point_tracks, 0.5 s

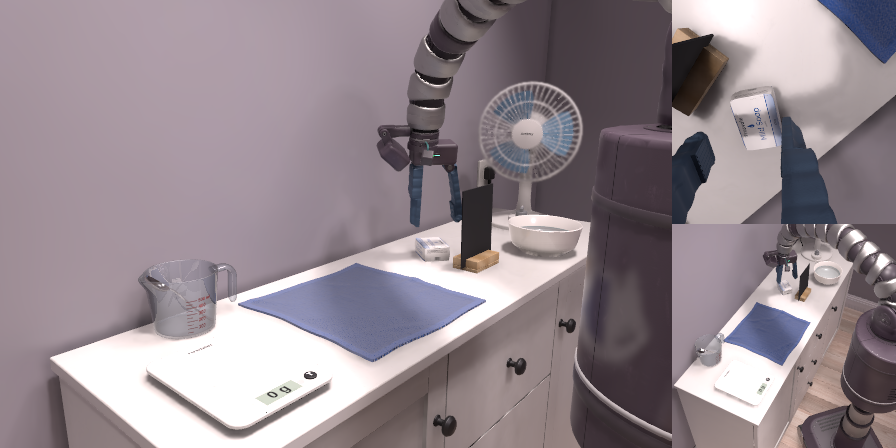R 189 -10 1272, -1 92 40, -99 4 -10, 80. Camera 396, -1 -97 -24
0: (420.8, 168.7, 1.224)
1: (438.5, 217.8, 1.277)
2: (395.9, 219.4, 1.267)

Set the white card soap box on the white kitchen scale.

0: (420.8, 196.6, 1.255)
1: (437.7, 243.3, 1.309)
2: (396.2, 245.0, 1.298)
